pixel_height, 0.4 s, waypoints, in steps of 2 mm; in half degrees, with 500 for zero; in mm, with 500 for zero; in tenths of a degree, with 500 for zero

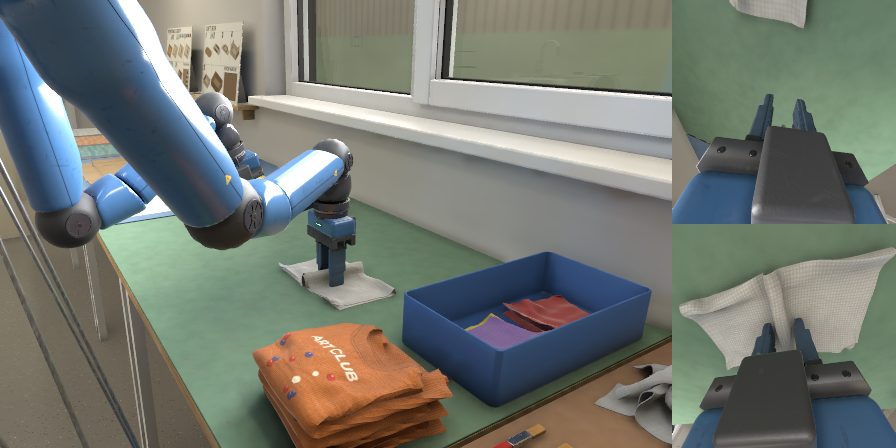R -9 415 933, 0 100 0, 53 0 -85, 30. L -176 333 1066, 26 95 17, -81 31 -51, 31. Base. Camera 1209, 0 32 95, 100 0 0

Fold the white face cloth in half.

R330277395499499500492 L250212438499500501500 B500501500
